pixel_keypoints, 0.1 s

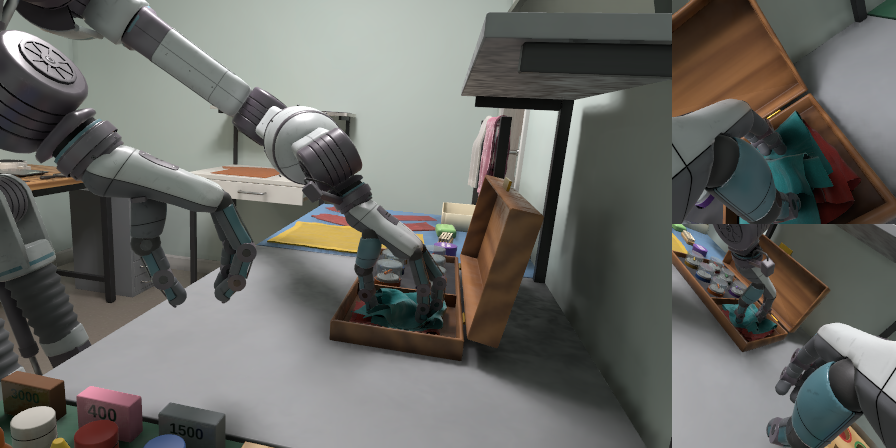R -155 69 530, 11 96 26, 96 -17 22, 30, tips 22 33 153, 30 83 154, 5 83 154. L 84 130 755, -6 98 21, -97 -10 21, 63, tips 21 -35 154, 29 -112 156, 6 -125 154. Camera 1096, 6 -97 -22

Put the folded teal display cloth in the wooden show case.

R342434500339597499388583501t499499501i500501500m500500500 L557513500524614501578627500t500501500i500497500m500496500
